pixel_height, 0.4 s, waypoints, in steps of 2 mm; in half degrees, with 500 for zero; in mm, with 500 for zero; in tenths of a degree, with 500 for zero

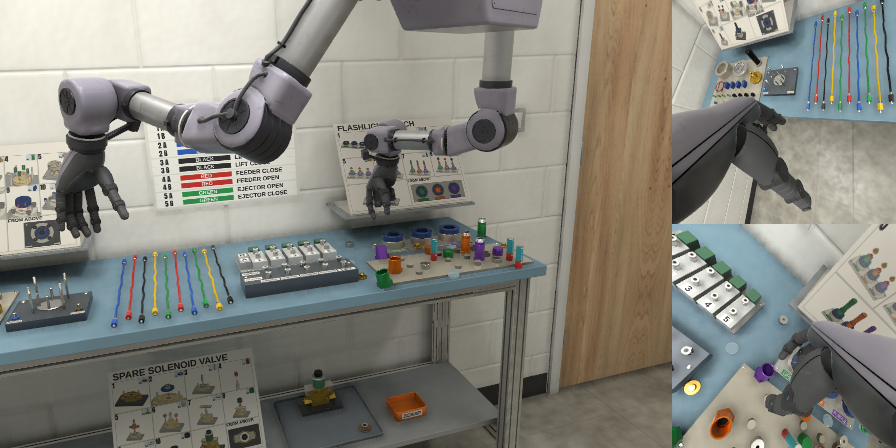R 115 399 1478, 13 92 -37, -36 39 85, 35, tips 15 12 124, 24 81 126, 5 43 74, -11 40 66, -27 38 59. L -431 261 963, 32 93 -19, 78 -37 -51, 96, tips 15 12 123, 26 -105 124, 5 -106 125, -16 -106 122, -40 -102 103. Base. Camera 1402, -1 28 96, 100 3 0

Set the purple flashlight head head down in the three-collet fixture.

R380235466500501500501t500500500i501500500m500500500r500500500l500501500 L106220571 B500500500
